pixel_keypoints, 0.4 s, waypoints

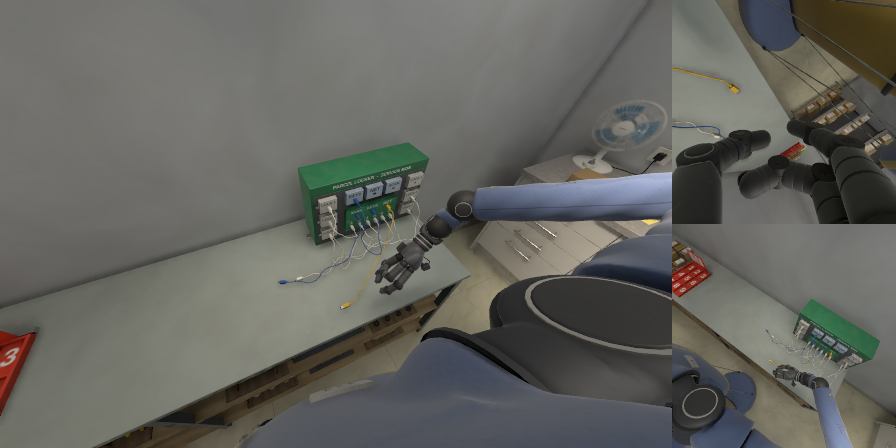R 149 199 747, -66 73 18, 4 27 -96, 0, tips 0 -28 170, 15 13 178, -15 -25 119. Base. Head -24 47. Camera 927, 0 -68 -73

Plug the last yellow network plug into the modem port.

R549563495526596516528605506t500500500i500500500m500500500 B500500500
